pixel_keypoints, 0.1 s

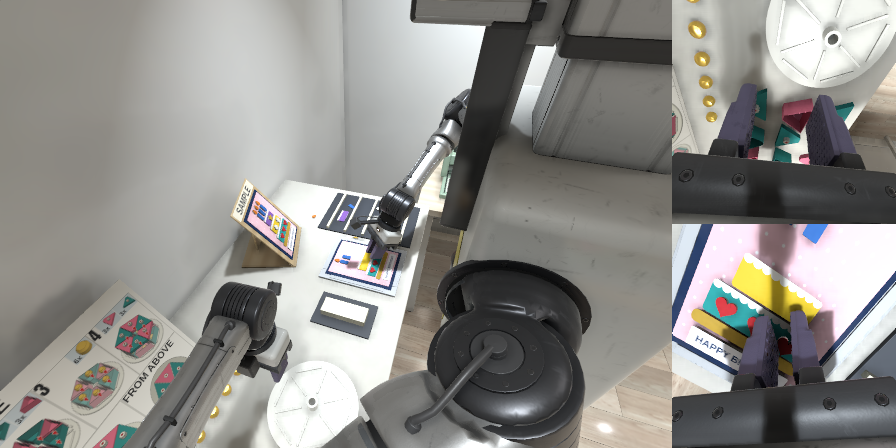R 117 85 989, -31 80 52, -38 -61 70, 15. L -126 254 592, 4 74 67, 94 20 -28, 44. Base. Camera 763, -4 -74 -67

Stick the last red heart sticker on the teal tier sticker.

R553495504539546509536539499 L416655500 B500500500
